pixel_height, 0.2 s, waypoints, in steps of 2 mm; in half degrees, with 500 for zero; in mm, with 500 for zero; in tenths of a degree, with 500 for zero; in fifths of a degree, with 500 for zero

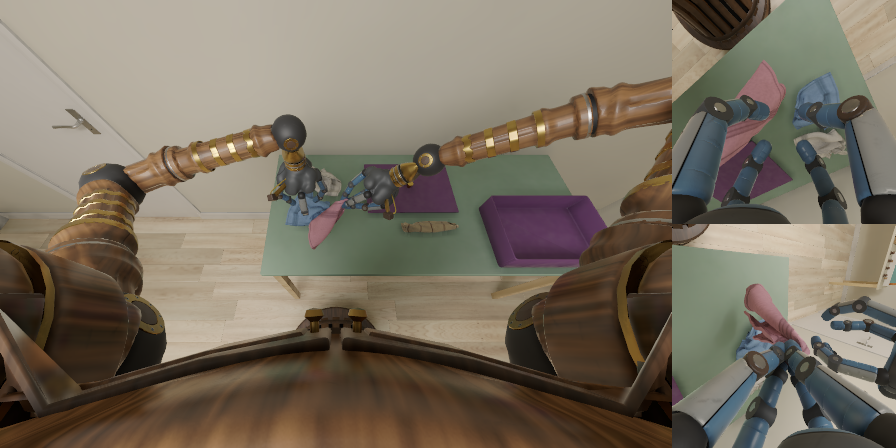R 42 636 414, -71 71 -1, -51 -50 70, 2, tips 0 -7 182, 10 1 184, -1 16 183, -8 4 183. L -111 653 436, 0 100 0, -99 0 -16, 56, tips 0 38 179, 38 0 179, 0 -38 179, -38 0 179. Base. Head 0 62. Camera 1786, 0 89 46, 100 0 0

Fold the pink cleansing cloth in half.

R348202575500500499498t500527483i459499474m502460472r540496474 L303199567500500499501t500501500i500500500m500499500r500500500 B500500500 E501500
